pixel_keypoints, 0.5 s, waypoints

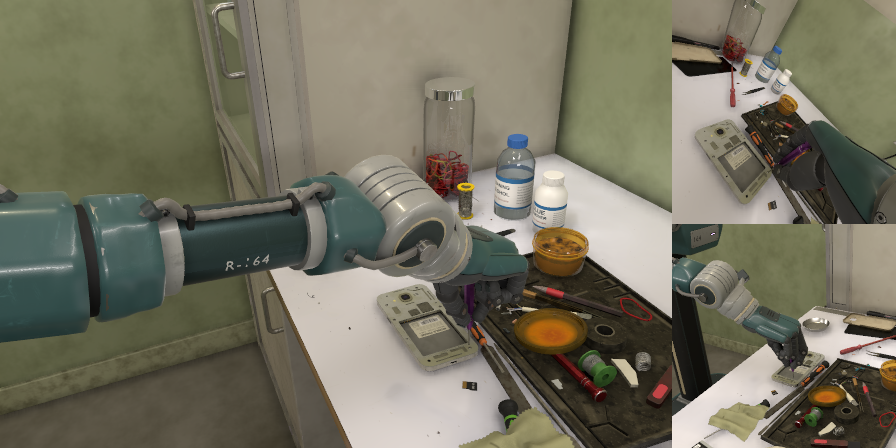R 139 93 601, 15 80 59, 74 -48 47, 0, tips 15 40 124, 24 55 126, 6 55 125, -10 41 62, -21 40 56. Camera 447, -8 -87 -49

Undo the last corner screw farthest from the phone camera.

R619488512617632509639621496t500505499i499496498m500499500r500500500l500500500
